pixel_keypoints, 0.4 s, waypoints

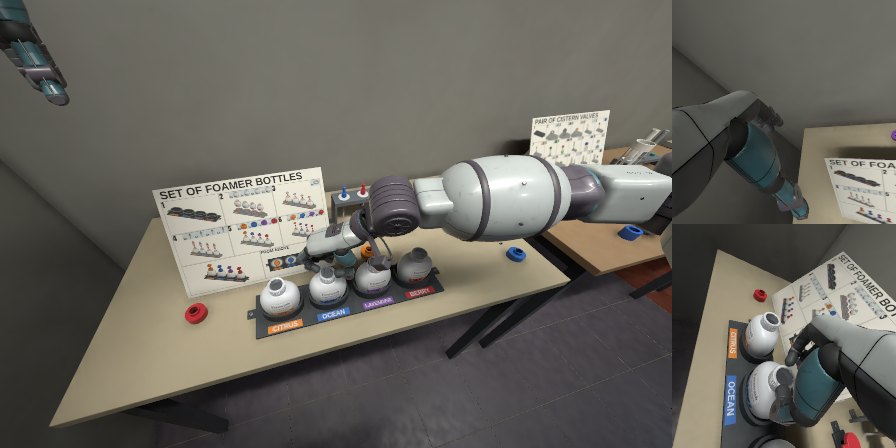R -21 120 555, -2 71 70, -96 -20 17, 20, tips 24 30 134, 26 85 135, 9 55 81. L -431 -212 338, 0 73 68, 72 47 -51, 119, tips 21 14 152, 30 -130 154, 6 -130 154. Base. Head -14 44. Camera 581, 0 -72 -69

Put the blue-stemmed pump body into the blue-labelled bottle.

R489494416500553427480547431t500494500i499507500m500499512 B500500500
